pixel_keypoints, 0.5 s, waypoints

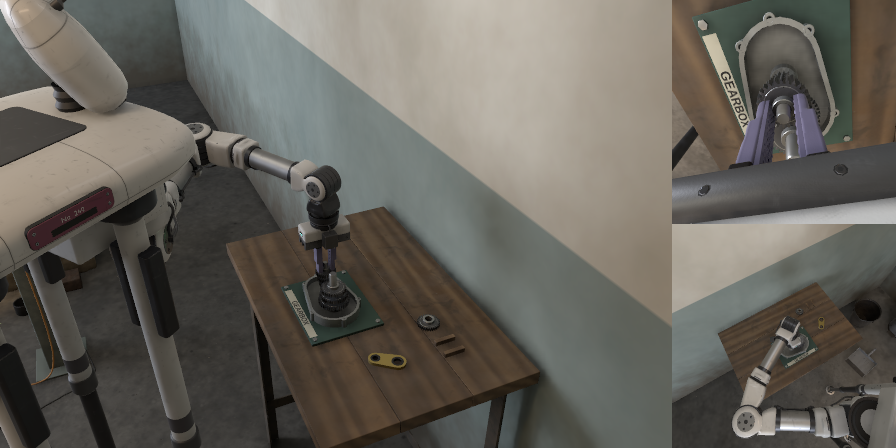R -25 99 1468, 2 84 54, 92 -22 31, 20. Base. Camera 976, -3 -85 -53

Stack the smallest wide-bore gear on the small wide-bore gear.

R487497500476566497501555503 B500500500
